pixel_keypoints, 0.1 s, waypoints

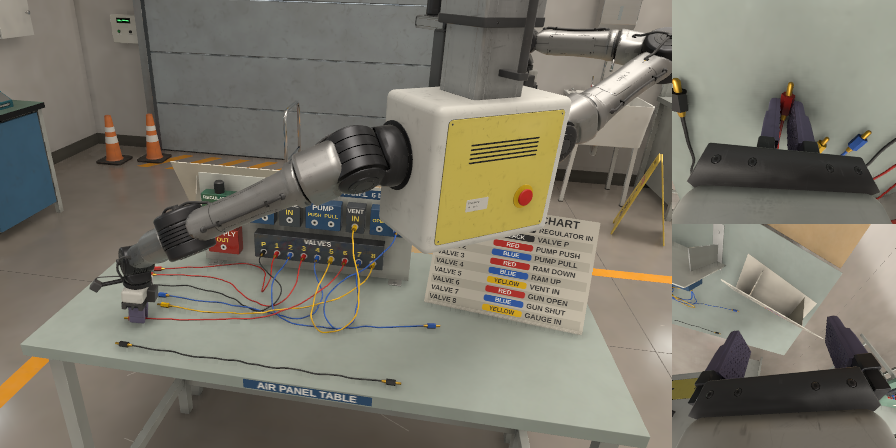R 492 -326 1430, -3 90 43, 91 -16 39, 94. L -523 243 1361, -13 90 42, -2 -43 90, 13. Base. Camera 828, 3 -90 -43

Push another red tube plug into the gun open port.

R682258500 L303572497305626493303633502 B500500500
